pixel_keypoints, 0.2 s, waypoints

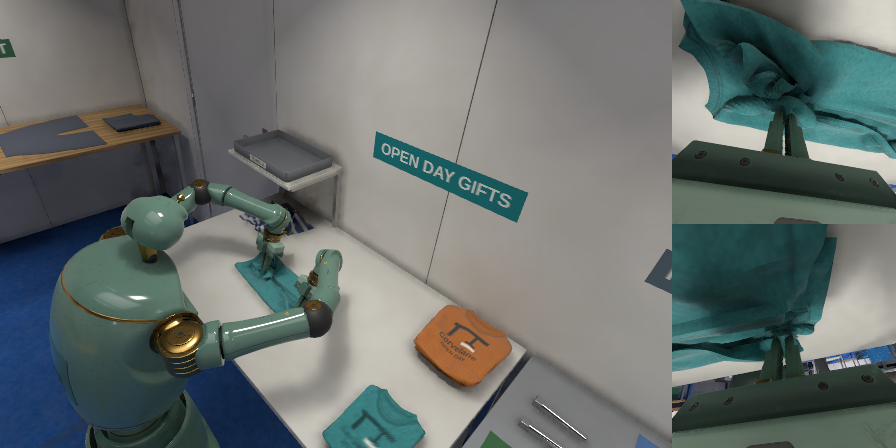R -130 297 1273, -52 85 10, 64 46 -61, 6. L -264 160 1428, -28 88 37, 65 46 -61, 5. Base. Camera 997, 5 -82 -56

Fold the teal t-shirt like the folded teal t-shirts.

R477587492456627495462637490 L436522502432569498425559506 B500500500
